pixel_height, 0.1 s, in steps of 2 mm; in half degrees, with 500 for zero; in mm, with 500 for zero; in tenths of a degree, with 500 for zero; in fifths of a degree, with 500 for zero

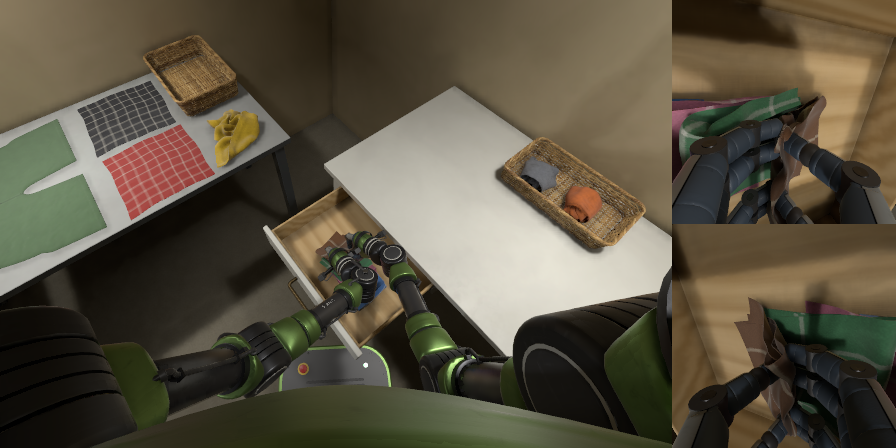R 52 959 413, -32 90 29, 55 43 -72, 0, tips 0 -6 142, 12 8 144, -12 8 145. L -9 958 368, -19 90 39, -55 -43 72, 0, tips 0 7 142, 12 -9 145, -12 -9 145. Base. Head -3 62. Camera 1674, 0 88 47, 100 0 0

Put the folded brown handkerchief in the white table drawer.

R351249357501500501500t500507497i500494497m500493497 L334261357501500501500t500491496i500508497m500508497 B500500500
